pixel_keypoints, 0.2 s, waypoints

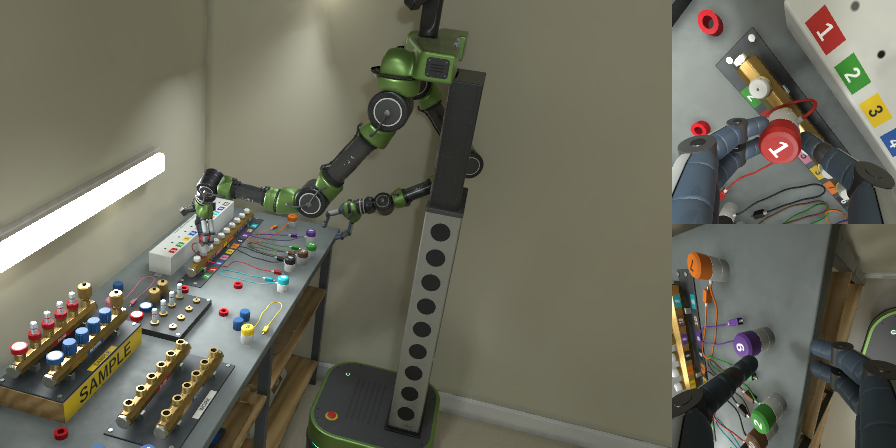R -16 24 2486, -64 63 44, 76 60 24, 50, tips 0 -34 145, 12 33 147, -12 33 147. L -454 52 2191, -7 93 37, -52 -35 78, 27, tips 0 21 143, 12 -22 146, -12 -24 146. Base. Camera 1119, 10 -90 -41

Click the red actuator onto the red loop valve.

R515478500t500501500i500500500m500500500 L366481505365527502368533507t500467483i500531486m500534484 B500500500
